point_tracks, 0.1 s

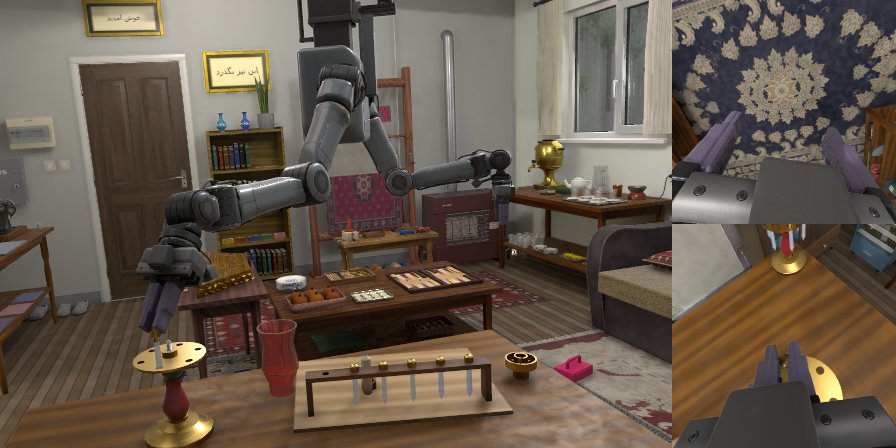R -280 153 836, -13 84 -53, -96 1 26, 13. L 582 -18 1905, 6 98 17, -13 18 -98, 94. Base. Camera 1340, -6 -98 -17
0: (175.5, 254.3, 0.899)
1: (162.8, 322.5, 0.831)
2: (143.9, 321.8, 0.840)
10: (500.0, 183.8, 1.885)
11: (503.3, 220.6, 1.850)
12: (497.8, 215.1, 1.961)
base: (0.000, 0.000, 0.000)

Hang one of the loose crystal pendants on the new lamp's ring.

0: (177.7, 271.6, 0.905)
1: (161.5, 340.5, 0.839)
2: (150.1, 340.0, 0.844)
10: (500.0, 183.8, 1.884)
11: (503.3, 220.6, 1.849)
12: (497.8, 215.1, 1.961)
